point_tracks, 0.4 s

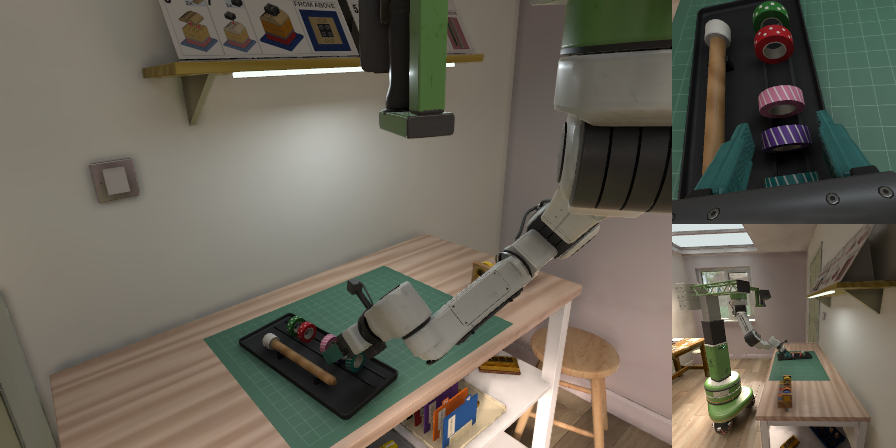R 11 264 886, -46 52 72, 70 -28 66, 62. Base. Camera 582, -5 -94 -33
0: (369.9, 328.0, 0.800)
1: (326.6, 356.9, 0.859)
2: (353.4, 338.5, 0.913)
base: (0.000, 0.000, 0.000)

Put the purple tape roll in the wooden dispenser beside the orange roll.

0: (369.9, 328.0, 0.800)
1: (330.4, 354.3, 0.866)
2: (350.0, 340.8, 0.906)
